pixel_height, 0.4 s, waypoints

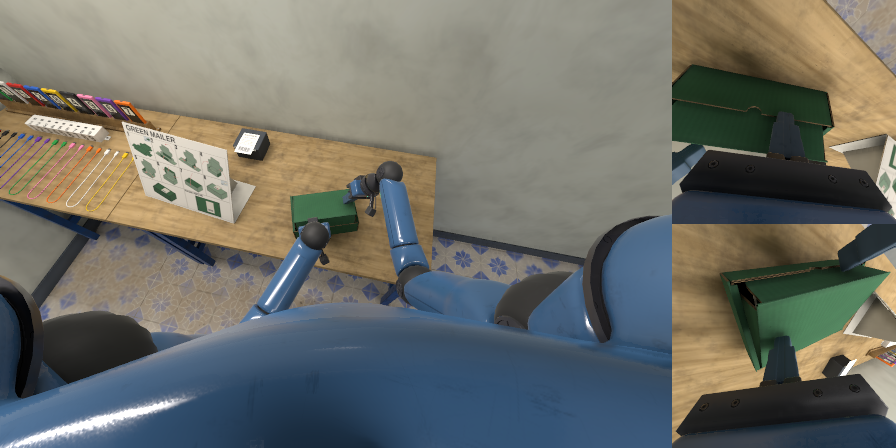R 39 756 470, -52 84 14, -84 -47 -27, 0. L -76 785 363, -9 87 49, -98 0 -18, 0. Base. Camera 879, 0 90 44, 100 0 0

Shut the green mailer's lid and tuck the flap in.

R346202103500500500500 L308234114 B500500500
